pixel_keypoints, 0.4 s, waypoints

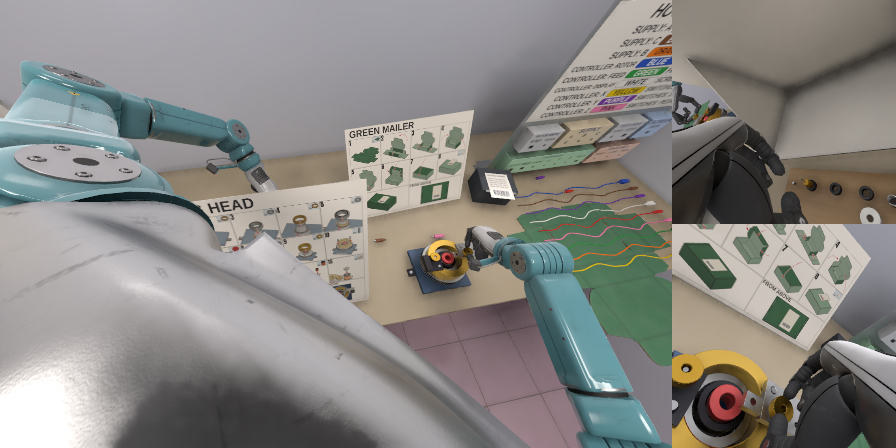R 365 80 622, 0 53 85, 17 -84 52, 10, tips 17 30 106, 17 66 108, 7 43 70. L -201 -54 701, 0 53 85, -75 -56 35, 11, tips 17 -28 107, 18 -66 107, 6 -44 74. Base. Head 39 58. Camera 674, 0 -53 -85

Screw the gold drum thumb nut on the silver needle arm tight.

R655509502633546507627537497t500504501i501497500m500500504 L424433501431468503440478498t500500500i500500500m499500500 B500500500
